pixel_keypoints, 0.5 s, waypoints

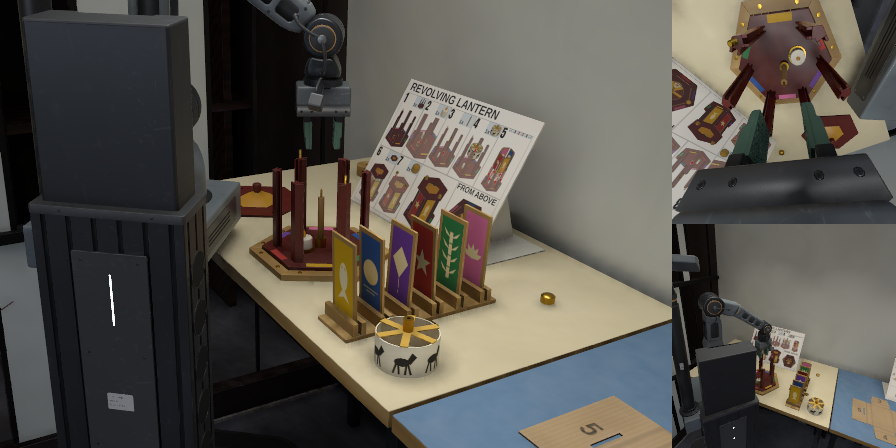R -25 -152 1511, -2 93 37, -100 1 -8, 40. Base. Camera 1449, 2 -93 -37

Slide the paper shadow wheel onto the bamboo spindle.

R487275500 B430500500
